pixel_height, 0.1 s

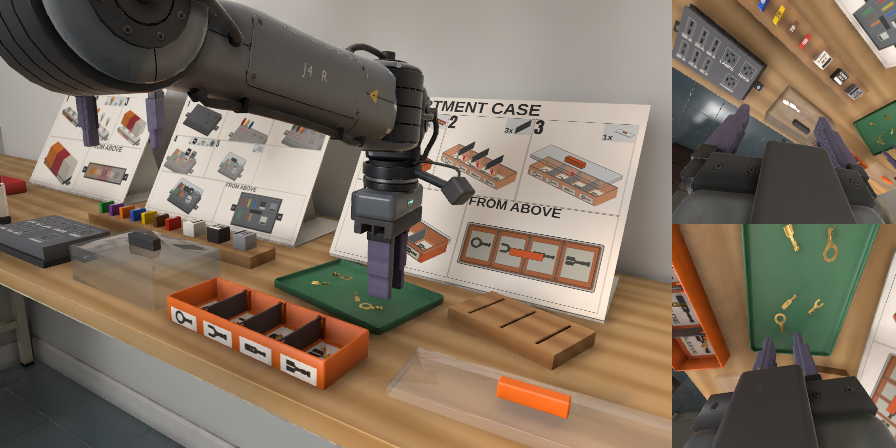R 69 238 581, 0 100 0, 50 0 87, 27. L -324 88 768, 0 100 0, 100 0 -9, 94. Base. Camera 281, 1 27 96, 100 -2 0

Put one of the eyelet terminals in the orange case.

R385283041500498500500 L123138194500500500500
